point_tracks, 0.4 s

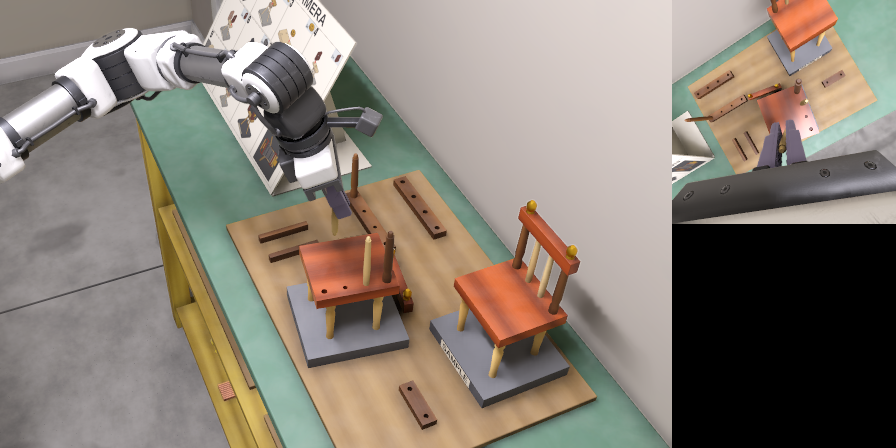R 7 -26 1117, 34 65 69, 11 70 -71, 8. Base. Camera 1020, 2 -72 -70
0: (308.2, 140.4, 1.034)
1: (338.9, 197.0, 1.126)
2: (341.2, 210.9, 1.107)
base: (0.000, 0.000, 0.000)

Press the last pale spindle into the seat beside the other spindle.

0: (320.5, 182.7, 1.032)
1: (351.0, 239.3, 1.120)
2: (351.9, 249.9, 1.106)
